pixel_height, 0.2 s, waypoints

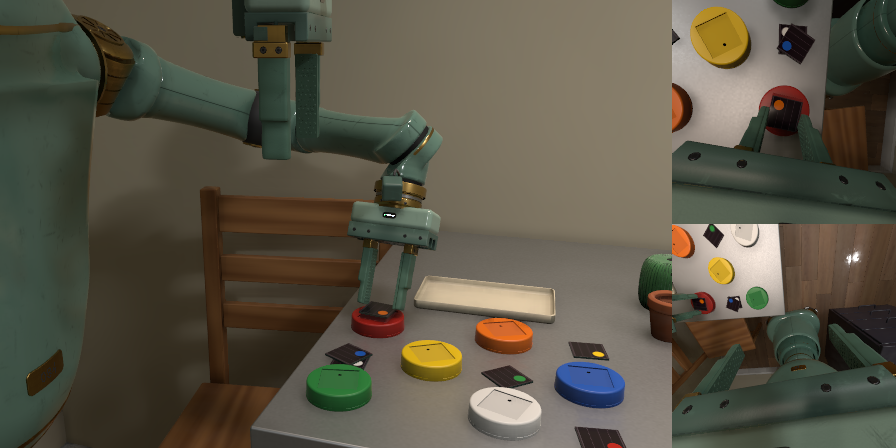R -35 71 541, 0 100 0, -15 0 -99, 110. L 61 320 798, -17 92 -35, -90 0 44, 39. Camera 357, 0 27 96, 100 0 0

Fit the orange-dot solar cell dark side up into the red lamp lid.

R293132287 L380301032500500500462
